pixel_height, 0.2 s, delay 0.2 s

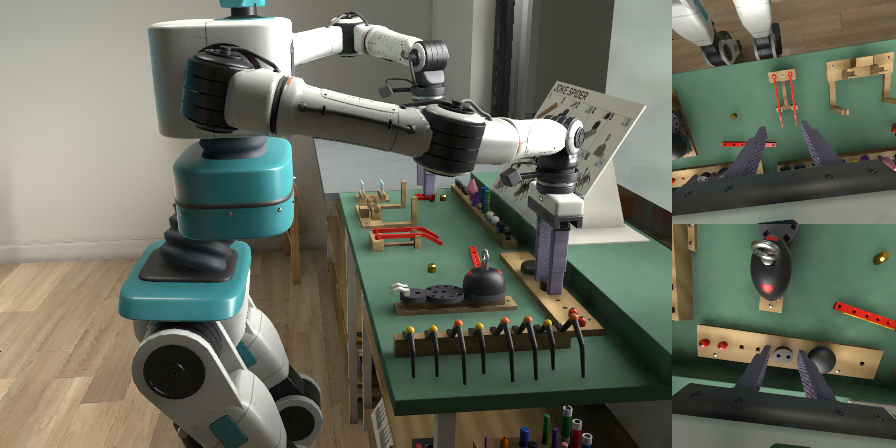R 362 470 1087, 0 100 0, -7 0 100, 50. L 179 359 1349, 0 100 0, -7 0 100, 64. Base. Camera 497, -1 31 95, 100 2 0

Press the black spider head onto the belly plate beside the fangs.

R547280027500500500452 L425183138 B500500500
